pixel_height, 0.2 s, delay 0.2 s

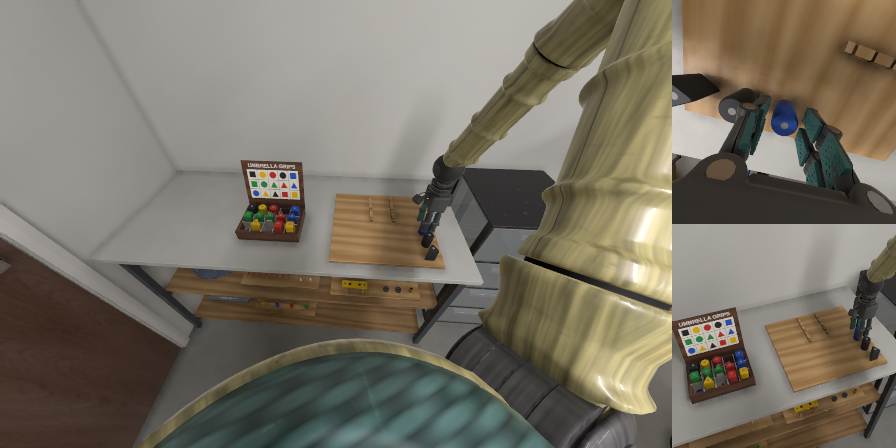R 335 592 582, 0 100 0, 7 0 100, 44. Base. Head -24 46. Camera 661, 0 72 70, 100 0 0

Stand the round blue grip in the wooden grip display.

R425221070500500500456 B500500500
